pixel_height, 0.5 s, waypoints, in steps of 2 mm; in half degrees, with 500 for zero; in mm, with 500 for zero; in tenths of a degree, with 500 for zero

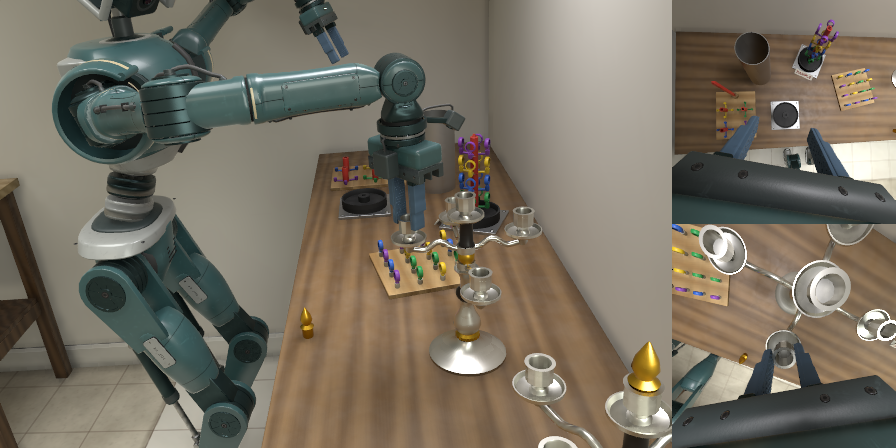R 71 388 855, 2 100 0, 58 -1 -81, 29. L -18 253 1536, 40 91 -12, -29 0 -96, 68. Base. Camera 1439, -4 41 91, 100 10 0

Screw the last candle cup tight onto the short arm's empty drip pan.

R406216526502624501472 L337054593 B500500500
